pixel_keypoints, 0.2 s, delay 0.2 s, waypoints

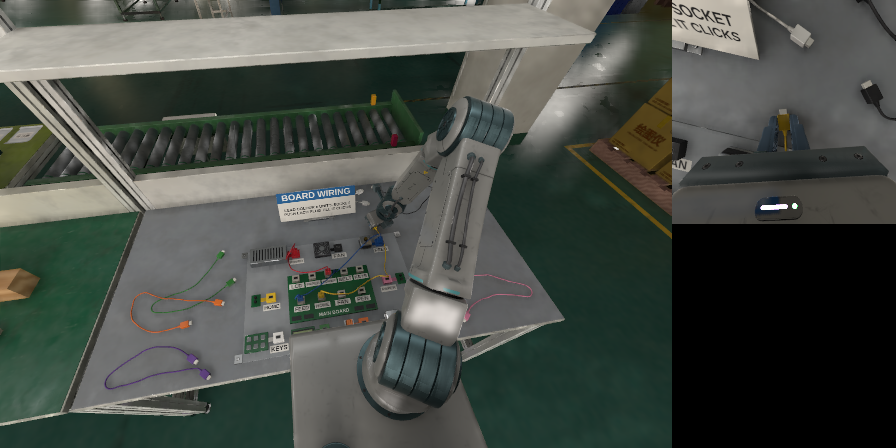R 148 2 985, -15 34 93, 89 -36 28, 16. Base. Camera 802, 0 -61 -79

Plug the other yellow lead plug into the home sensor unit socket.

R547478490535498493540495489 B500500500
